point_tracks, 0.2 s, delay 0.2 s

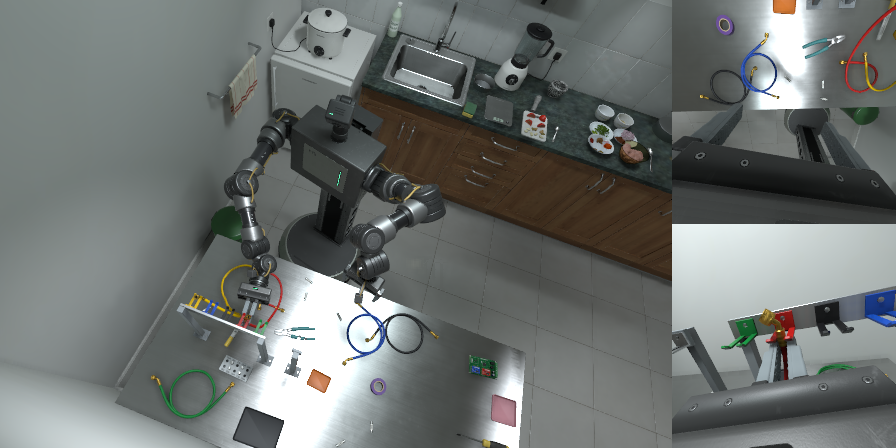R -303 323 1232, -19 81 -56, -97 -24 -2, 10. L 79 214 1217, -12 48 87, -82 -54 19, 110. Base. Camera 1575, 12 -48 -87
0: (256.0, 286.7, 1.299)
1: (249.4, 319.9, 1.232)
2: (240.7, 317.8, 1.231)
10: (365.9, 274.1, 1.113)
11: (342.7, 276.1, 1.229)
12: (375.2, 298.5, 1.205)
base: (0.000, 0.000, 0.000)

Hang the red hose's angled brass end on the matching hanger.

0: (254.3, 291.2, 1.302)
1: (246.2, 324.3, 1.234)
2: (240.4, 322.9, 1.234)
10: (365.8, 274.2, 1.113)
11: (342.6, 276.2, 1.229)
12: (375.1, 298.6, 1.205)
